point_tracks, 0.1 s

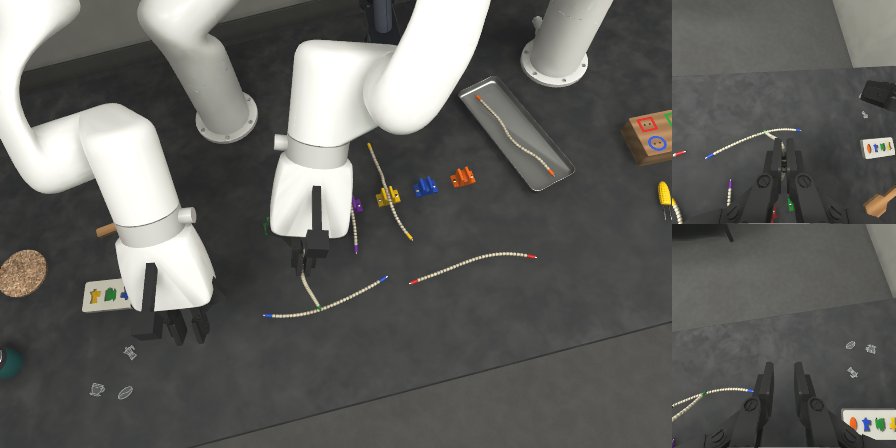R -198 134 665, 12 85 52, -99 11 5, 22. L -44 44 683, -13 85 51, -98 -5 -18, 5. Camera 810, -9 -40 -91
0: (160.3, 249.5, 0.603)
1: (202.4, 321.5, 0.664)
2: (172.0, 324.5, 0.666)
10: (312.6, 177.0, 0.622)
11: (294.1, 254.9, 0.681)
12: (311.8, 255.6, 0.686)

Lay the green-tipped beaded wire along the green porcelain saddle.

0: (158.5, 250.8, 0.602)
1: (200.5, 323.1, 0.663)
2: (170.1, 326.1, 0.665)
10: (288.4, 170.3, 0.649)
11: (276.3, 249.0, 0.703)
12: (290.4, 248.3, 0.708)
